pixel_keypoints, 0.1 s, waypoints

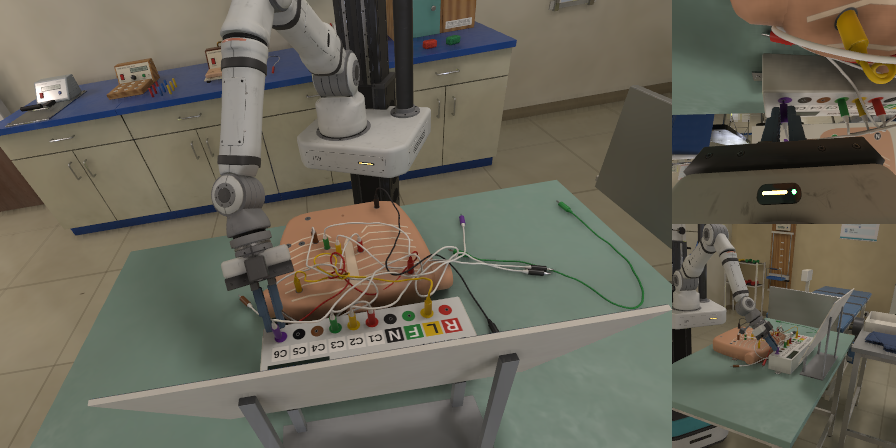R -103 165 618, 28 96 -5, 95 -27 13, 10. Base. Camera 1374, -14 -78 -62

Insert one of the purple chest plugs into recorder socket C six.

R421550508433653510445648508 B499500501
